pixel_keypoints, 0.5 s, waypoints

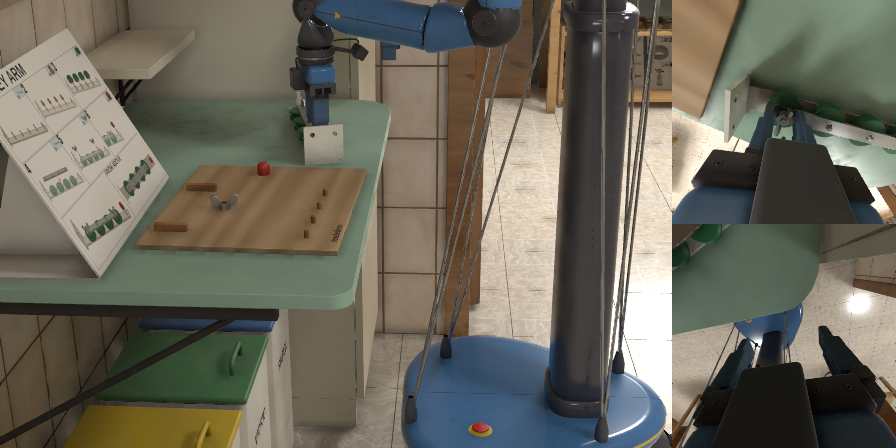R 113 -360 2194, 3 93 36, 13 -36 92, 94. L -33 -175 1959, 3 93 36, -26 -34 90, 29. Base. Camera 597, -2 -93 -36

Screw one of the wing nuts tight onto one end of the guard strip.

R553151500 L479260500482353496481360504 B500500500
